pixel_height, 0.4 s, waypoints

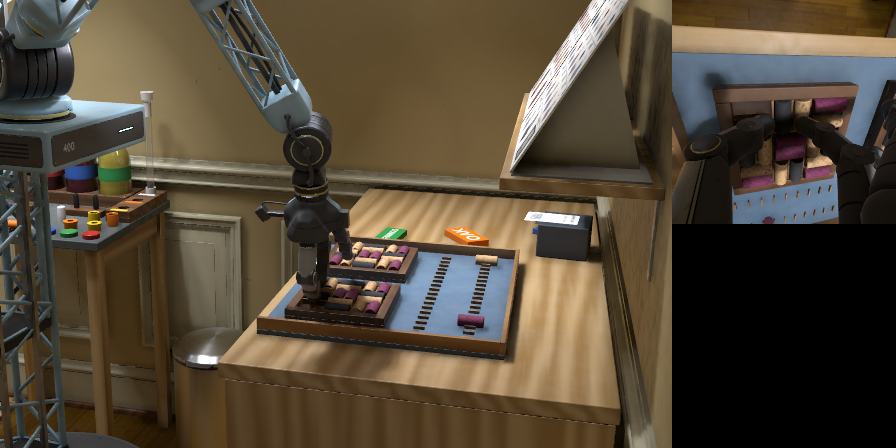R -27 559 1570, 5 98 20, 25 -20 95, 23, tips 0 -23 176, 30 110 167, 0 23 178, -30 111 168. Camera 616, 0 27 96, 100 -1 0

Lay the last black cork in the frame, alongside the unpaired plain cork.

R324268079499500499506t500495500i500509494m500502500r500510493
